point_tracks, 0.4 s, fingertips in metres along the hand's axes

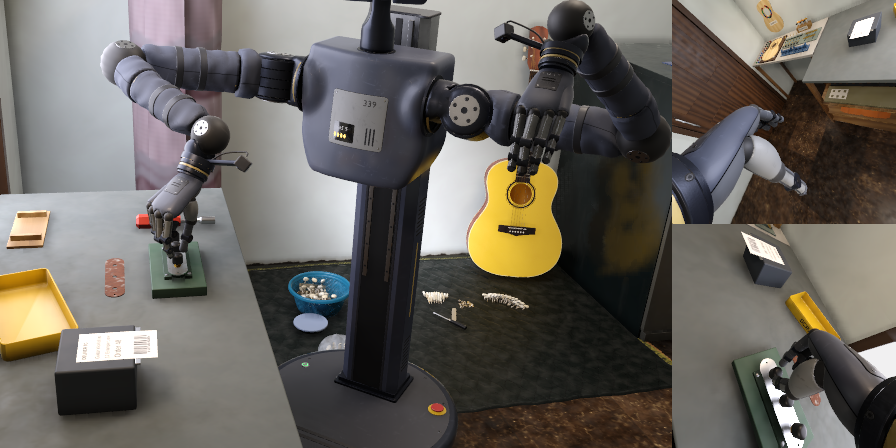R -297 46 1509, -6 91 40, -59 29 -75, 7, tips 15 31 124, 16 63 126, 6 44 73, -10 40 63, -21 39 57. L 301 -109 1280, -6 91 40, 45 -33 83, 96, tips 15 12 123, 21 -106 124, 4 -106 125, -13 -107 122, -28 -104 102. Camera 740, 6 -91 -40
0: (174.8, 187.8, 1.461)
1: (181.5, 245.4, 1.519)
2: (170.7, 250.0, 1.499)
3 thumb: (0.015, 0.031, 0.124)
4 index: (0.016, 0.063, 0.126)
5 middle: (0.006, 0.044, 0.073)
6 ring: (-0.010, 0.040, 0.063)
7 little: (-0.021, 0.039, 0.057)
10: (537.0, 79.3, 1.232)
11: (533.9, 144.7, 1.328)
12: (515.1, 164.0, 1.232)
13 thumb: (0.015, 0.012, 0.123)
14 index: (0.021, -0.106, 0.124)
15 middle: (0.004, -0.106, 0.125)
16 ring: (-0.013, -0.107, 0.122)
17 little: (-0.028, -0.104, 0.102)

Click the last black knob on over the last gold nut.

0: (174.9, 191.5, 1.465)
1: (182.9, 248.2, 1.526)
2: (169.2, 254.1, 1.500)
3 thumb: (0.015, 0.025, 0.124)
4 index: (0.015, 0.068, 0.126)
5 middle: (0.006, 0.043, 0.074)
6 ring: (-0.010, 0.040, 0.065)
7 little: (-0.021, 0.039, 0.059)
10: (537.1, 79.3, 1.232)
11: (534.0, 144.7, 1.328)
12: (515.2, 163.9, 1.232)
